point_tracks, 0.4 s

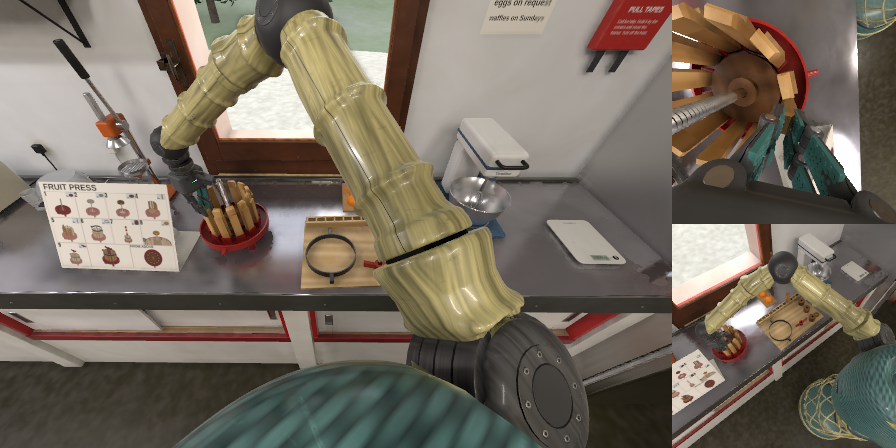R -434 -53 840, 1 70 71, -51 62 -60, 11. Base. Head -40 45. Camera 752, 0 -71 -71
0: (186.9, 176.5, 0.754)
1: (206.3, 204.2, 0.849)
2: (198.5, 209.7, 0.831)
base: (0.000, 0.000, 0.000)
head: (-0.698, 0.785)

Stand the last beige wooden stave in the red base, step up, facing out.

0: (187.2, 176.9, 0.755)
1: (208.1, 203.3, 0.854)
2: (197.1, 211.1, 0.828)
head: (-0.696, 0.785)
